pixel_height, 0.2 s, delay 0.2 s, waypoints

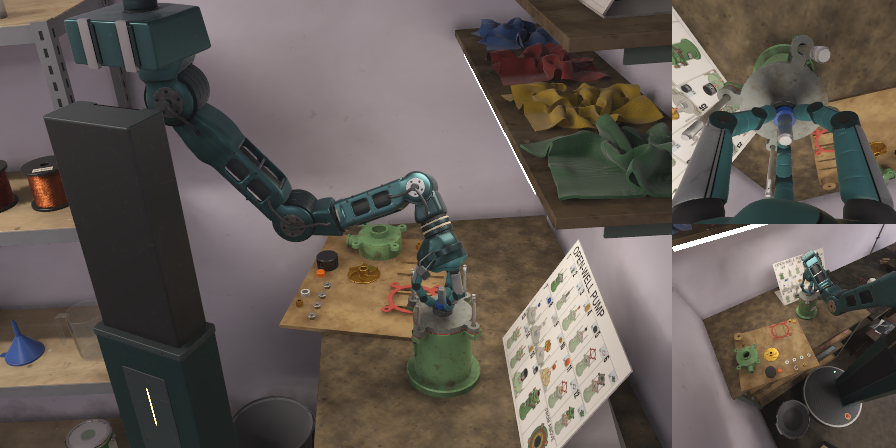R 152 847 1213, 0 100 1, -50 -1 87, 25, tips 0 -20 151, 19 11 151, -18 10 152. Base. Camera 1041, -4 47 88, 100 8 0

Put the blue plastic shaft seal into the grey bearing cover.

R441294207501500499501t500498500i499499500m499500500 B500500501
